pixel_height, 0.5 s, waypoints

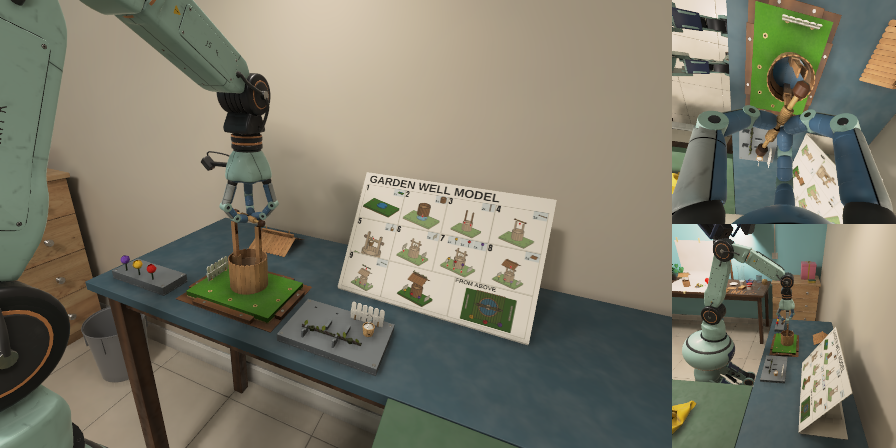R -170 264 656, 0 100 0, 66 0 75, 6, tips 0 -17 133, 7 5 131, -6 5 132. Base. Camera 454, 2 37 93, 100 -4 0

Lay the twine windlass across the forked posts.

R246220180500466500494t500504498i497498498m503497497 B500500500
